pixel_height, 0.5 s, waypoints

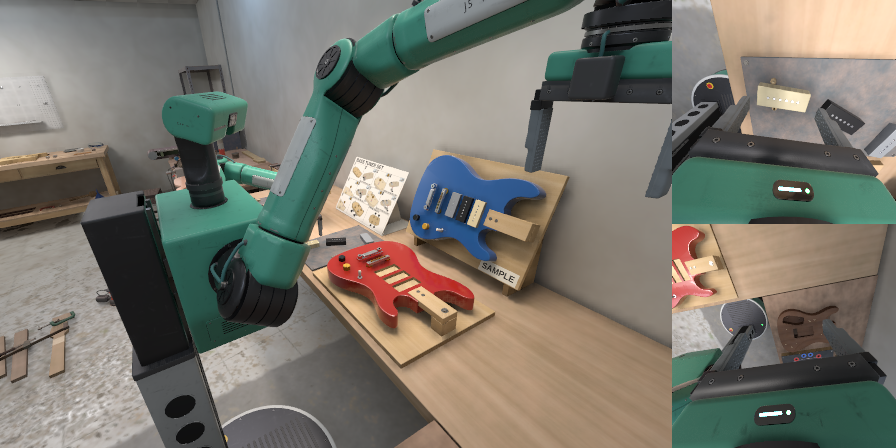R 270 112 347, 0 100 0, 49 0 -87, 110. L -155 598 1217, 0 100 0, 94 0 35, 97. Base. Camera 655, -3 41 91, 100 6 0

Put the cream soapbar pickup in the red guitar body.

R587170543500500500500 L308241025500499500500 B500500500
